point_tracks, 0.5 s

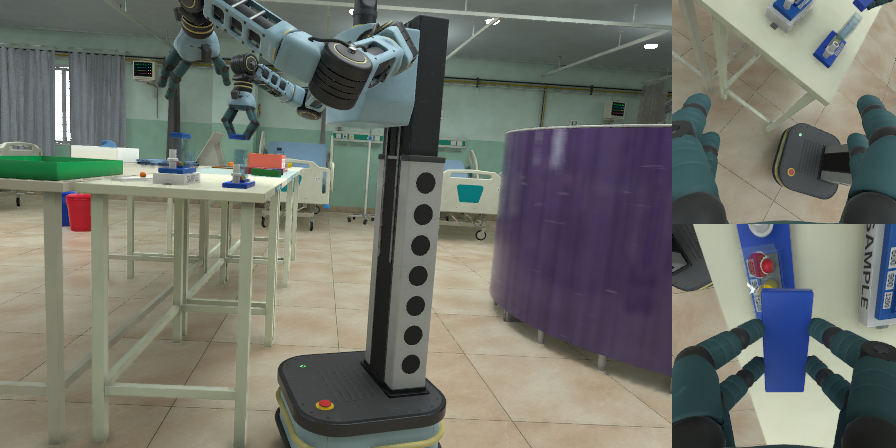R -309 -290 1592, -8 99 8, -99 -8 10, 31, tips 18 -21 130, 19 26 131, -19 24 131, -19 -23 130. L -305 -310 1068, -26 52 81, 80 -35 49, 112, tips 19 66 131, 19 -66 131, -19 -66 131, -19 66 131. Base. Camera 896, 6 -99 -14
0: (241.5, 95.6, 1.582)
1: (246.9, 133.8, 1.589)
2: (231.6, 132.8, 1.594)
3: (0.018, -0.021, 0.130)
4: (0.019, 0.026, 0.131)
5: (-0.019, 0.024, 0.131)
6: (-0.019, -0.023, 0.130)
10: (196.4, 34.2, 0.971)
11: (222.2, 74.1, 1.101)
12: (165.2, 87.0, 1.036)
13: (0.019, 0.066, 0.131)
14: (0.019, -0.066, 0.131)
15: (-0.019, -0.066, 0.131)
16: (-0.019, 0.066, 0.131)
base: (0.000, 0.000, 0.000)

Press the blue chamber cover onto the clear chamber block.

0: (243.6, 100.6, 1.550)
1: (247.4, 139.4, 1.559)
2: (235.9, 138.6, 1.557)
3: (0.018, 0.004, 0.119)
4: (0.019, -0.013, 0.111)
5: (-0.019, -0.015, 0.110)
6: (-0.019, 0.013, 0.111)
10: (196.5, 34.2, 0.971)
11: (222.2, 74.0, 1.100)
12: (165.2, 86.9, 1.036)
